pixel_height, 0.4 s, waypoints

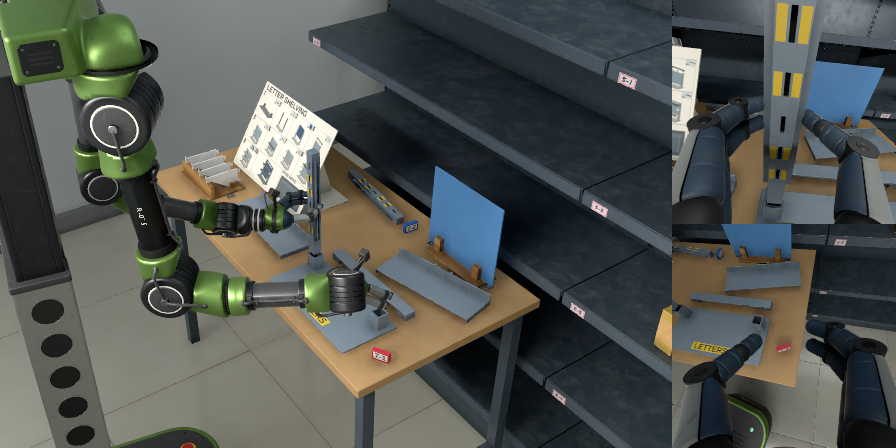R 77 1160 1413, 50 65 57, 75 0 -66, 46, tips 0 -32 145, 12 31 146, -12 31 146. L -67 1194 1827, 80 0 59, 59 0 -80, 34, tips 0 25 144, 12 -26 146, -12 -25 146. Base. Camera 1421, 0 57 82, 100 0 0

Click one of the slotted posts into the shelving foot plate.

R372291260500500500501t500500500i500500500m500500500 L312203220500501500485t500473489i500524491m500524491
